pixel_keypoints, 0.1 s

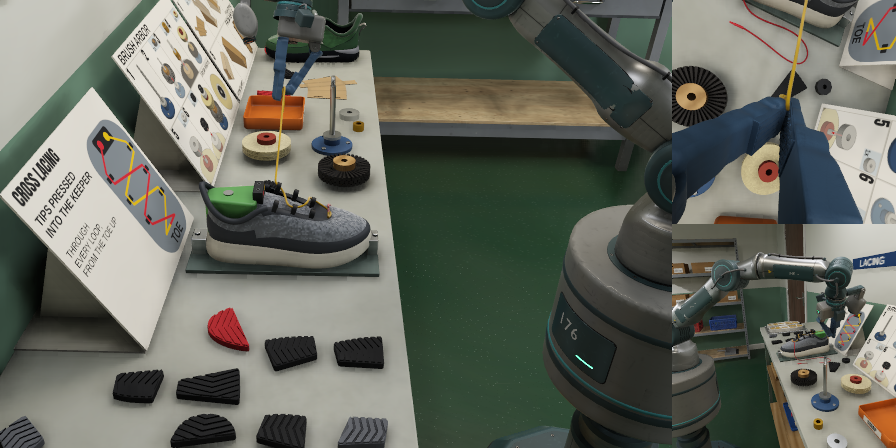R -99 -238 1236, -15 98 11, -98 -14 -11, 0. Base. Camera 1502, 2 -84 -54

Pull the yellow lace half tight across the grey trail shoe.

R456206500450305500442303500 B500500500
